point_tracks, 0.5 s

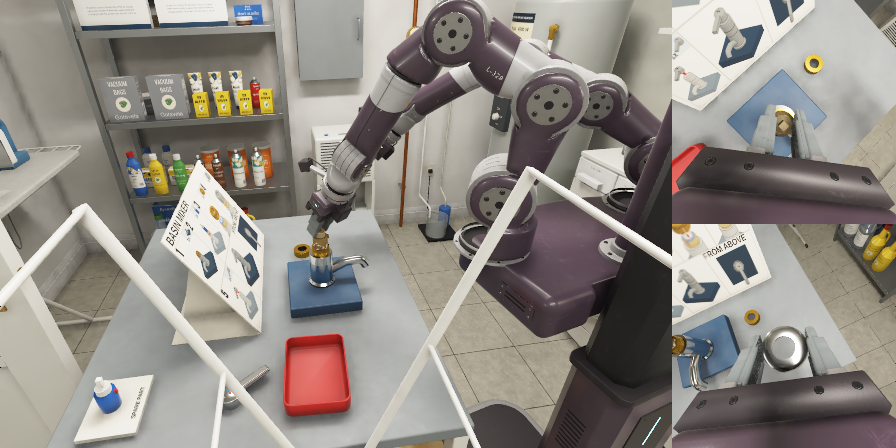R 54 -161 1096, -63 62 46, 14 -50 85, 54. L -41 7 897, -33 59 74, 71 -37 60, 24. Base. Camera 643, -3 -86 -50
0: (383.2, 136.0, 1.040)
1: (352.7, 171.6, 1.064)
2: (355.2, 161.8, 1.128)
10: (333.9, 192.8, 0.808)
11: (324.0, 222.6, 0.910)
12: (310.2, 229.6, 0.883)
base: (0.000, 0.000, 0.000)

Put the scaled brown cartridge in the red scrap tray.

0: (383.3, 136.1, 1.040)
1: (353.0, 171.0, 1.068)
2: (355.1, 162.5, 1.124)
10: (334.4, 179.8, 0.761)
11: (318.8, 215.2, 0.855)
12: (312.3, 218.7, 0.841)
